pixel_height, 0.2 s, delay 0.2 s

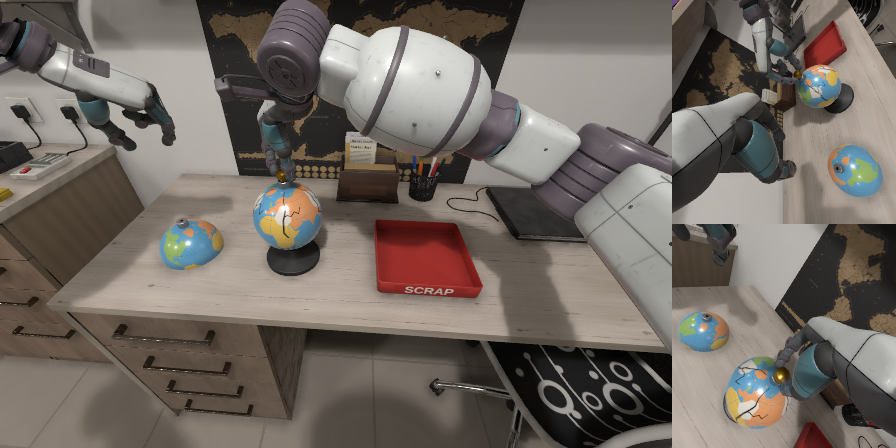R -112 272 517, 1 100 0, -37 1 93, 5, tips 10 38 153, 35 73 155, 9 55 88. L -361 206 510, -16 90 40, -93 0 -36, 26, tips 21 -26 153, 22 -90 154, 9 -54 93. Base. Camera 526, 0 63 78, 100 0 0

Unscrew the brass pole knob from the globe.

R281168254500500500495t493503500i507498500m500500499 L146139320500500500501t500500500i500500500m500500500 B500500500
